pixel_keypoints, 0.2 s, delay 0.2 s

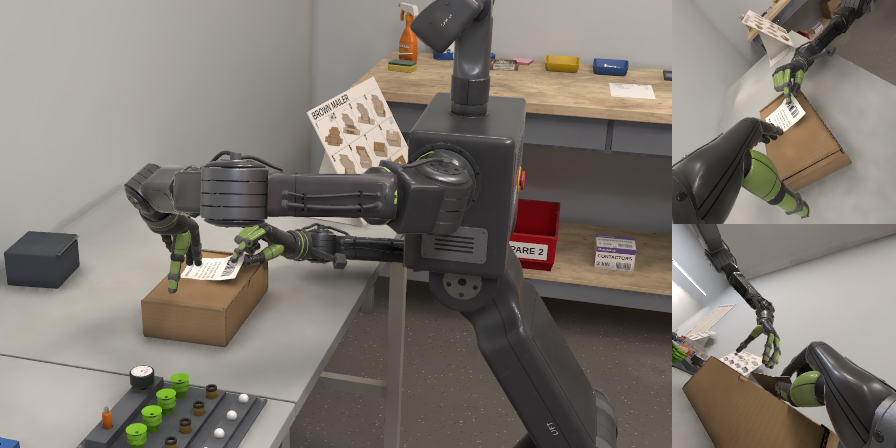R -190 73 1895, -72 54 -44, -25 -79 -56, 0, tips 15 46 123, 16 58 125, 7 45 65, -10 42 58, -21 41 52. L -271 87 1747, -3 93 37, -19 36 -91, 96, tips 15 13 123, 21 -106 124, 4 -106 125, -12 -107 122, -28 -104 102. Base. Camera 1704, 1 -93 -36

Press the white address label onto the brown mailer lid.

R447505501t500503499i500496499m500500499r500500500l500500500 L359472541349581542370543539t500500500i500500500m500500500r500500500l500499500 B500500500
